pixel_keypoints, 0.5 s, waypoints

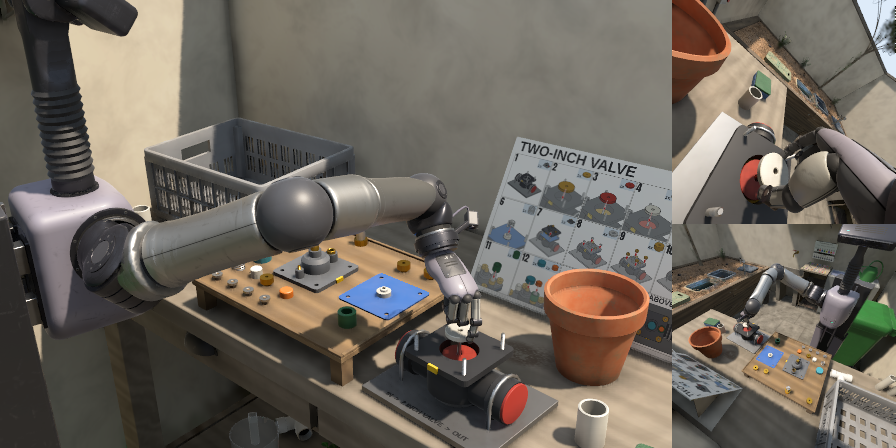R 184 153 1169, 4 91 41, 37 36 -85, 26, tips 13 13 105, 13 65 105, 5 38 52, -8 36 47. Base. Camera 768, -4 -91 -42

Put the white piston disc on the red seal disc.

R624554505617654499627669510t501513498i501489498m500500500r500499501 B500500500
